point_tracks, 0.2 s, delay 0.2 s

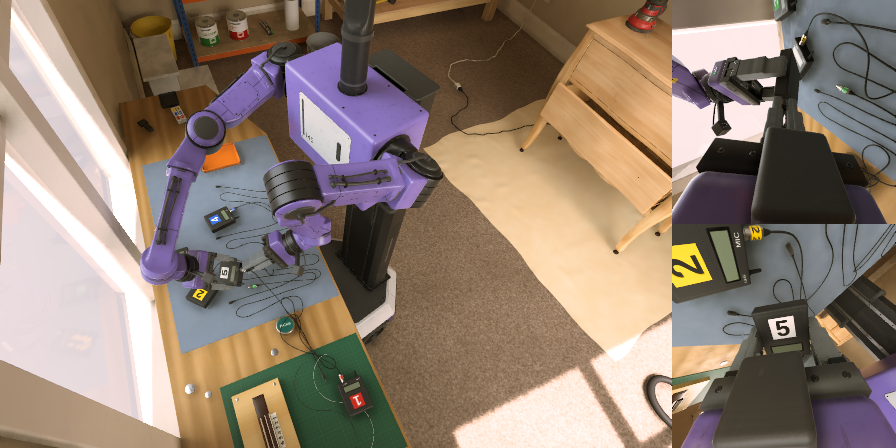R -295 135 1095, 56 19 81, 11 -98 16, 64. L -234 113 1073, -87 46 17, 45 61 65, 8. Base. Camera 1860, 5 -56 -82
0: (190.5, 267.7, 0.998)
1: (225.2, 287.7, 1.088)
2: (230.0, 256.9, 1.101)
10: (286.0, 244.8, 1.053)
11: (251.1, 267.9, 1.082)
12: (244.9, 262.2, 1.063)
base: (0.000, 0.000, 0.000)

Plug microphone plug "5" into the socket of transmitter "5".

0: (190.2, 267.5, 0.998)
1: (225.3, 285.6, 1.089)
2: (229.4, 258.5, 1.100)
10: (289.1, 242.9, 1.052)
11: (255.7, 267.6, 1.085)
12: (246.4, 258.9, 1.058)
